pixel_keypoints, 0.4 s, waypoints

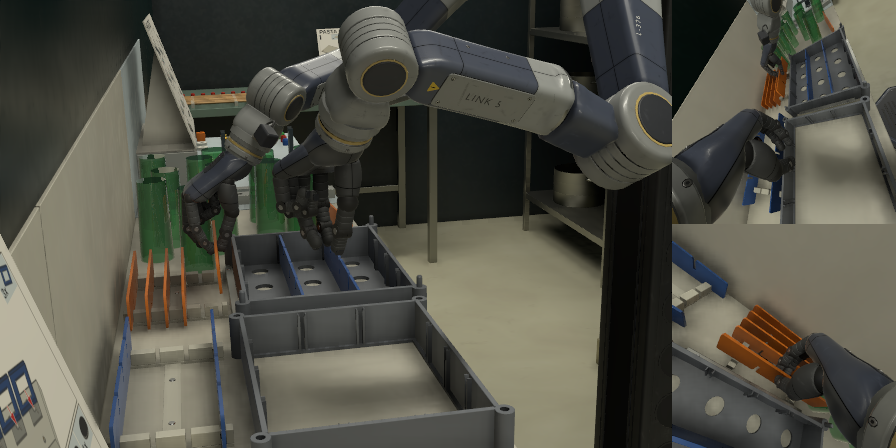R -179 30 1331, 8 96 28, -98 12 -14, 0, tips 15 40 124, 23 54 124, 6 54 124, -10 43 56, -22 41 51. L -7 16 980, 3 96 27, 57 21 -80, 15, tips 15 -32 124, 24 -62 125, 6 -61 125, -10 -40 66, -22 -39 60. Base. Camera 475, -3 -96 -27

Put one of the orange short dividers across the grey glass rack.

R370377492386494493373498492t501513494i499494498m499494497r500500500l501499501 L489359500501525502485516498t500499500m500500500r500500500l501500499 B500500500
